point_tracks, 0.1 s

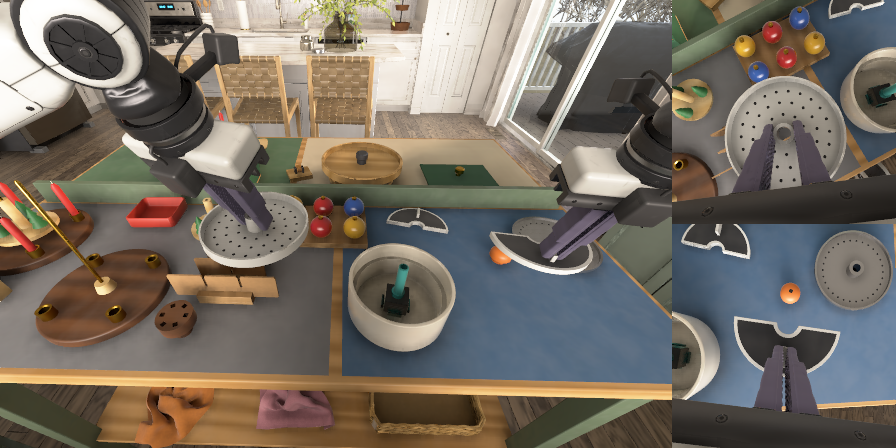R 321 35 409, 6 57 82, 98 12 -16, 5. L -120 -10 405, 14 46 88, 93 24 -28, 24. Base. Head 0 40. Camera 444, 0 -77 -64
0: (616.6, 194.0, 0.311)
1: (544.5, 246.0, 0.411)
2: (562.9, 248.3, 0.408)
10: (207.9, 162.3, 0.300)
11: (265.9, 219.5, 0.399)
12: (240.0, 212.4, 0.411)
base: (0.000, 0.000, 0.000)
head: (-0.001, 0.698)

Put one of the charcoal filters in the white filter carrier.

0: (616.9, 193.9, 0.311)
1: (546.3, 246.1, 0.411)
2: (561.3, 248.0, 0.408)
10: (250.7, 168.4, 0.300)
11: (292.6, 223.1, 0.401)
12: (281.0, 219.2, 0.407)
head: (-0.004, 0.698)
